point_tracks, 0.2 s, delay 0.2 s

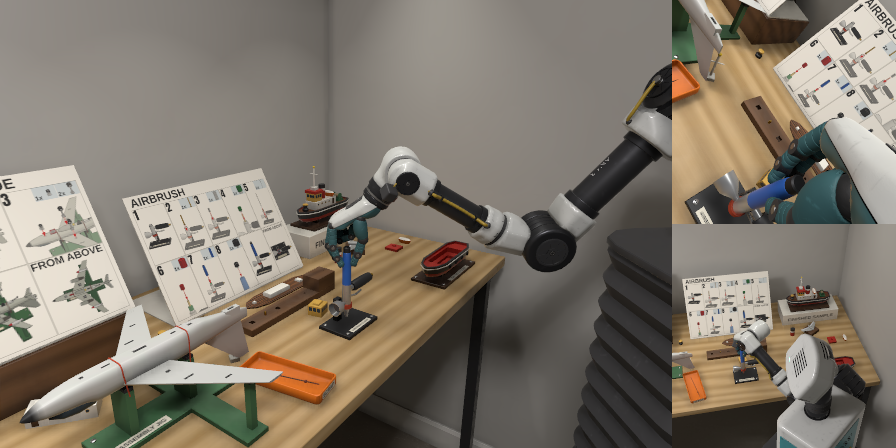R 23 75 1012, 0 95 30, -99 -4 14, 9, tips 15 34 124, 23 58 126, 7 58 125, -9 41 58, -21 40 53. Base. Camera 538, 0 -95 -31
0: (346.3, 203.4, 0.976)
1: (352.9, 259.3, 1.010)
2: (339.0, 258.6, 1.014)
3: (0.015, 0.034, 0.124)
4: (0.023, 0.058, 0.126)
5: (0.007, 0.058, 0.125)
6: (-0.009, 0.041, 0.058)
7: (-0.021, 0.040, 0.053)
base: (0.000, 0.000, 0.000)

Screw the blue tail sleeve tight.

0: (346.2, 203.8, 0.976)
1: (348.1, 260.9, 1.004)
2: (343.5, 257.7, 1.021)
3: (0.017, 0.051, 0.118)
4: (0.022, 0.050, 0.123)
5: (0.006, 0.050, 0.122)
6: (-0.010, 0.042, 0.057)
7: (-0.021, 0.041, 0.052)
